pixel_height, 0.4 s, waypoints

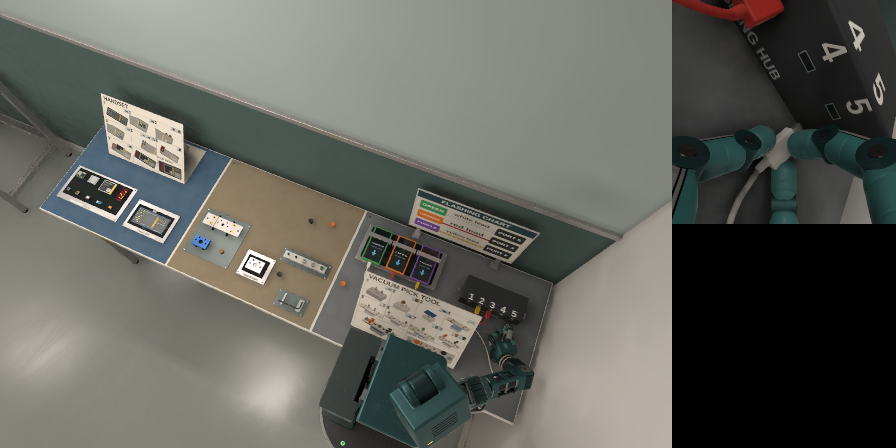R 596 1829 345, 34 55 76, 90 -42 -11, 14, tips 0 -15 152, 10 6 148, -15 9 151. Base. Camera 1848, -3 91 40, 100 3 0

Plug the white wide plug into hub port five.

R504331019500500500487t500504498i500500501m504495498 B500500500
